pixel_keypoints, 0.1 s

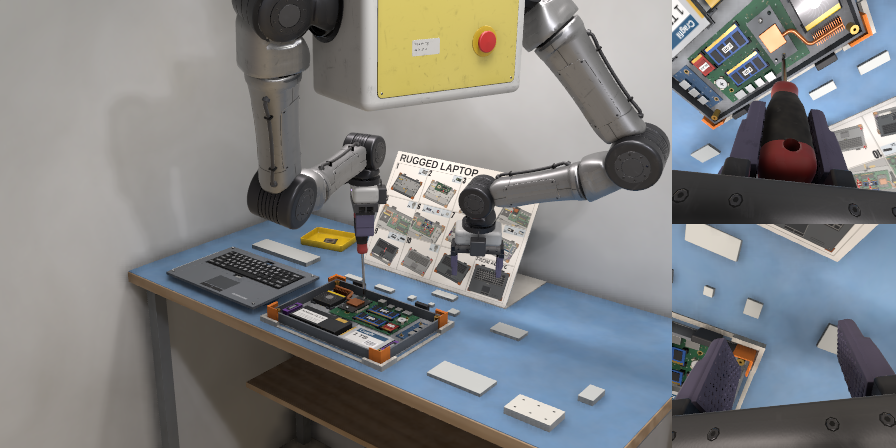R 303 93 1799, 4 86 50, 99 4 -15, 82. L 61 7 1828, 1 94 34, -6 -34 94, 31. Base. Camera 829, -1 -94 -34

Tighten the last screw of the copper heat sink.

R641491500 L527430501526503499528513504 B500500500
